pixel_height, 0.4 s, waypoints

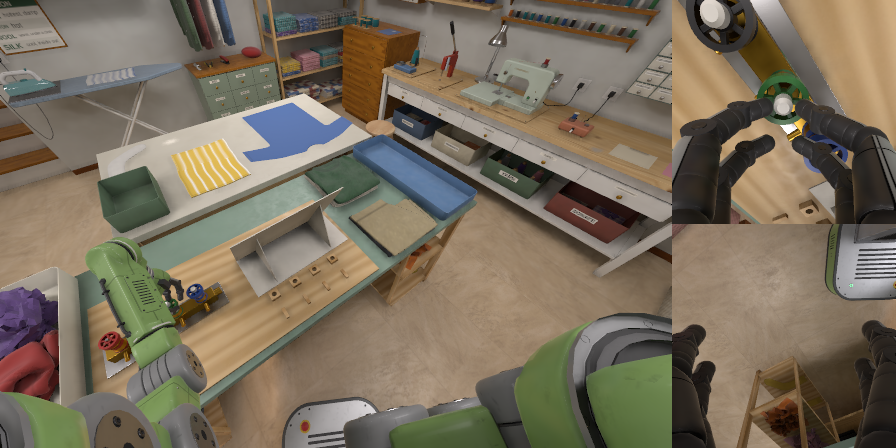R 486 664 46, 0 100 0, -99 0 -10, 126, tips 18 -74 147, 18 74 147, -18 74 147, -18 -74 147. L -499 722 300, 0 100 0, -4 0 100, 17, tips 18 16 146, 18 -17 146, -18 -16 146, -18 15 146. Base. Camera 850, 0 76 65, 100 0 0

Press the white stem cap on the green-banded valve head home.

R558404186i500500500m500500500r500500500 L170301134500500500499t500500500i500502500m500500500r500501501 B500500500
